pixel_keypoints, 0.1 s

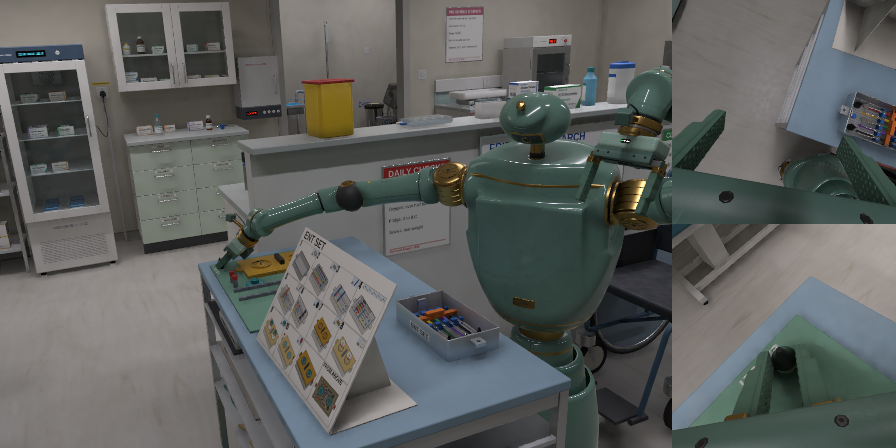R -370 127 1890, -66 64 39, 26 -30 92, 23. L 494 -41 1049, -35 94 6, -50 -24 83, 110. Base. Camera 679, -5 -96 -29

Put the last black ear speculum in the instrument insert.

R408511495383549497388543493 L796371500 B500500500
